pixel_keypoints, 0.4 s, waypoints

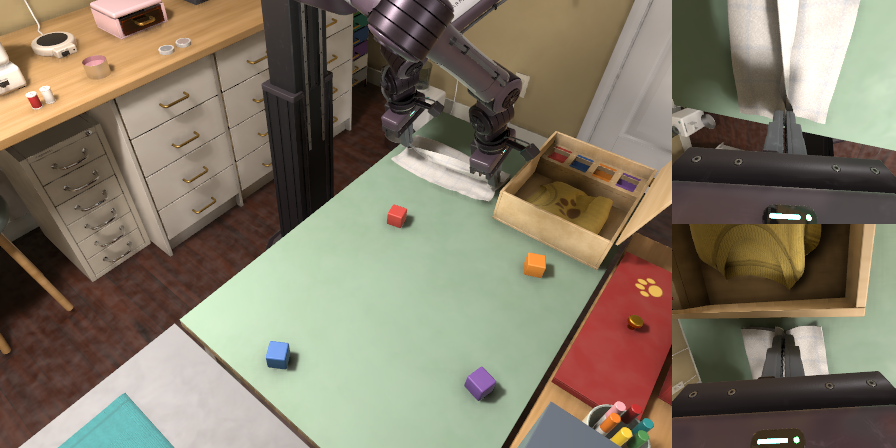R 360 -102 1092, 29 54 79, -61 74 -28, 2. L 177 -210 1199, 19 52 83, -64 71 -29, 2. Base. Camera 759, -1 -70 -72

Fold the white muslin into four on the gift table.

R649391504654438504651445506 L562333503565385505569379503 B500500500
